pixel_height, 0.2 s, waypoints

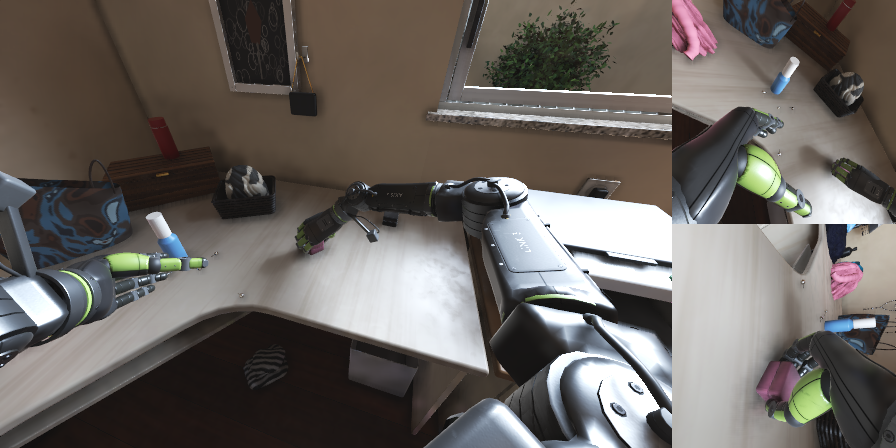R -66 505 542, -27 86 43, -81 3 -58, 46, tips 16 16 124, 21 77 125, 4 77 125, -13 76 121, -27 75 110. L -249 281 261, 52 51 68, 85 -36 -38, 96, tips 15 12 123, 21 -106 124, 4 -106 125, -13 -107 122, -28 -104 102. Head -28 38. Camera 529, 0 62 79, 100 0 0

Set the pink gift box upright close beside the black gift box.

R314241033500500500485t501518497i500489498m500494499r500497500l500497500 L177261248500500500500
